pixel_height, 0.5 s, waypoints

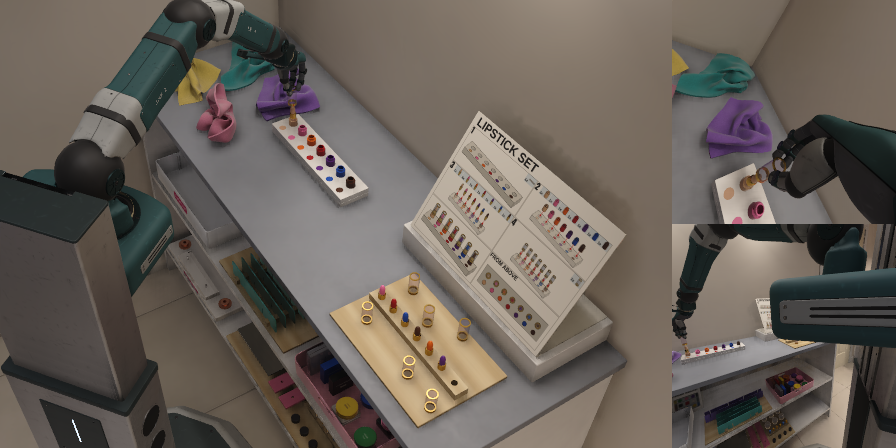R -91 1258 1726, 1 100 1, 45 -2 89, 14, tips 14 32 124, 24 61 126, 6 60 125. Base. Camera 1401, 1 71 70, 100 -1 0

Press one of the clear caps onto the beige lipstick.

R292094122500500500486t502518494i498488496m500491496 B500500500
